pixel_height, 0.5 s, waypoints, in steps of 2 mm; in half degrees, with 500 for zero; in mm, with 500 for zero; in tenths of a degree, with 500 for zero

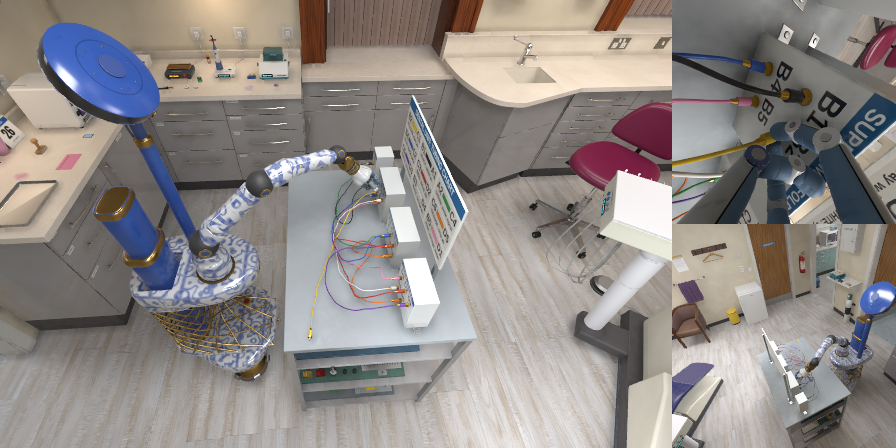R 198 951 1023, 72 69 -4, 69 -72 -2, 21, tips 0 29 102, 7 -11 139, -13 -5 144. Base. Camera 1968, 1 75 66, 100 -2 0

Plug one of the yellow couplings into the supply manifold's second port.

R380189508500500499482t500500501i486510497m520502491 B500500500
